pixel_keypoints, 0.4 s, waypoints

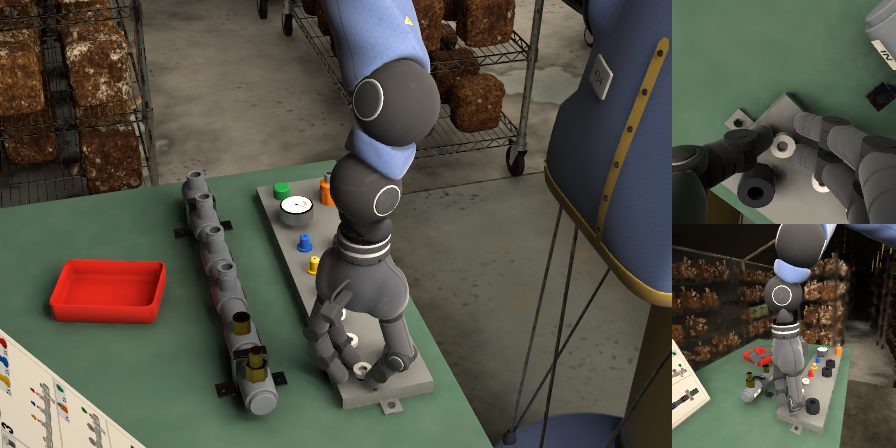R 28 173 1209, -1 81 58, -84 -32 43, 17, tips 0 -21 176, 15 18 178, -15 18 178. Camera 862, 1 -82 -58

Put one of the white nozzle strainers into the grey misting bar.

R525593498529712501515703495t500506498i500496498m500495498
